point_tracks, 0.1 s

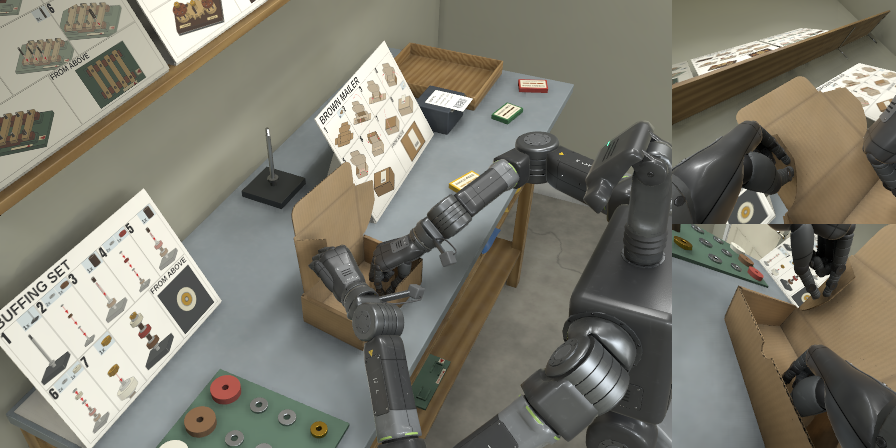R 109 143 1639, -11 77 62, -99 -2 -14, 0, tips 16 40 124, 16 57 126, 6 44 75, -10 40 66, -21 39 60. L -13 83 1522, -34 6 94, 33 94 6, 0, tips 14 -38 124, 16 -57 126, 6 -43 74, -10 -40 66, -22 -39 60. Base. Camera 1177, -4 -77 -64
0: (393.7, 247.4, 1.564)
1: (389.7, 289.3, 1.640)
2: (380.7, 289.2, 1.638)
3: (0.016, 0.040, 0.124)
4: (0.016, 0.057, 0.126)
5: (0.006, 0.044, 0.075)
6: (-0.010, 0.040, 0.066)
7: (-0.021, 0.039, 0.060)
10: (349.9, 263.6, 1.410)
11: (330.0, 269.1, 1.523)
12: (326.7, 259.8, 1.522)
13: (0.014, -0.038, 0.124)
14: (0.016, -0.057, 0.126)
15: (0.006, -0.043, 0.074)
16: (-0.010, -0.040, 0.066)
17: (-0.022, -0.039, 0.060)
base: (0.000, 0.000, 0.000)

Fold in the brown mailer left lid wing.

0: (393.6, 239.6, 1.552)
1: (390.5, 282.1, 1.628)
2: (379.9, 282.0, 1.625)
3: (0.016, 0.032, 0.126)
4: (0.016, 0.056, 0.126)
6: (-0.011, 0.040, 0.066)
10: (348.5, 272.1, 1.386)
11: (331.6, 279.8, 1.500)
12: (328.3, 270.3, 1.500)
14: (0.015, -0.058, 0.126)
17: (-0.021, -0.039, 0.060)
